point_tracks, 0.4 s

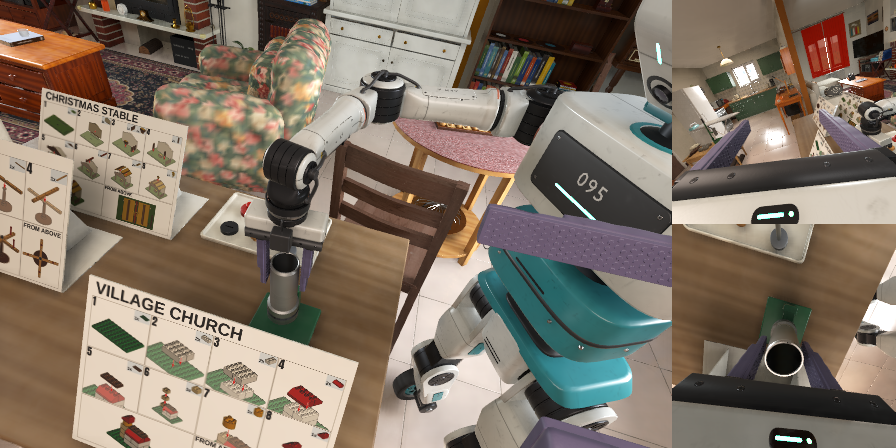R -98 104 679, -13 73 67, 98 20 -3, 64. L 83 35 156, -96 -23 16, 26 -47 85, 128. Base. Camera 727, 13 -73 -67
0: (285.6, 233.0, 0.598)
1: (262.1, 273.2, 0.680)
2: (304.8, 282.3, 0.678)
10: (852.9, 384.3, 0.136)
11: (500.6, 222.9, 0.218)
12: (578.6, 487.3, 0.093)
base: (0.000, 0.000, 0.000)

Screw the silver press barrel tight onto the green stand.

0: (288.0, 232.9, 0.599)
1: (265.5, 286.8, 0.658)
2: (303.3, 268.9, 0.701)
